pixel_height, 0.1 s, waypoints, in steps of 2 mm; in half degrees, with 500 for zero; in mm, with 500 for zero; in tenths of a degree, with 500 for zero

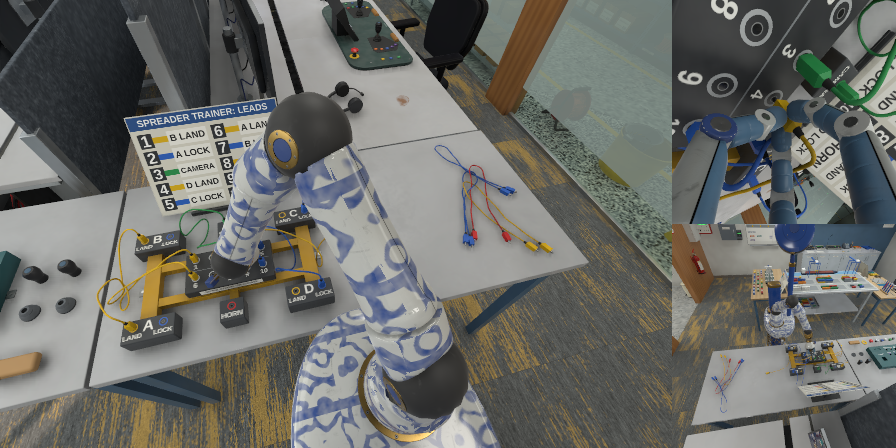R -249 701 422, -21 79 58, -31 -62 72, 5, tips 0 -6 144, 12 5 146, -12 4 146. Base. Camera 1583, 0 81 58, 100 0 0

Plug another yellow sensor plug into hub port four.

R242247438500500500495t500507496i485493492m515494492 B500500501
